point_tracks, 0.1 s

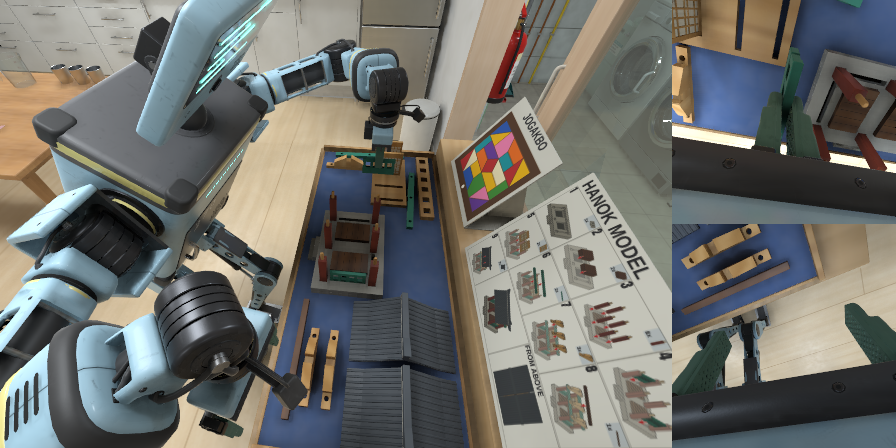R -117 223 437, 1 64 77, -28 74 -62, 110. L 116 -170 832, 1 64 77, -12 76 -64, 7. Base. Camera 1506, -1 -65 -76
0: (229.7, 352.5, 0.345)
1: (271.2, 335.5, 0.477)
2: (230.7, 432.1, 0.397)
10: (382.6, 120.9, 0.740)
11: (377.7, 163.7, 0.824)
12: (378.0, 157.4, 0.841)
base: (0.000, 0.000, 0.000)

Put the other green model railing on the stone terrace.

0: (229.5, 352.3, 0.345)
1: (271.1, 335.2, 0.477)
2: (230.6, 431.9, 0.397)
10: (372.4, 121.3, 0.699)
11: (368.3, 165.5, 0.785)
12: (368.7, 160.6, 0.797)
